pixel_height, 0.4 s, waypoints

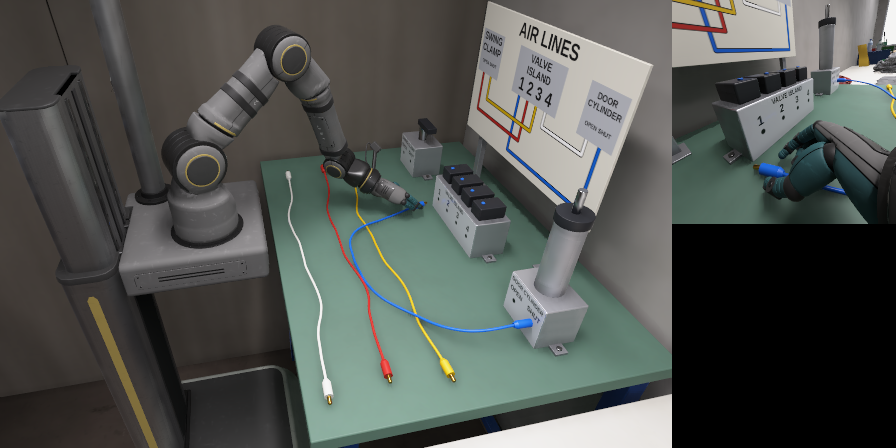R 194 634 992, 68 62 39, 50 0 -87, 18, tips 12 19 104, 13 61 105, 5 37 62. Base. Camera 655, 0 58 82, 100 0 0

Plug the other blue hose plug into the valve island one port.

R415205009501499500499t500500500i500500500m500500499 B500500500
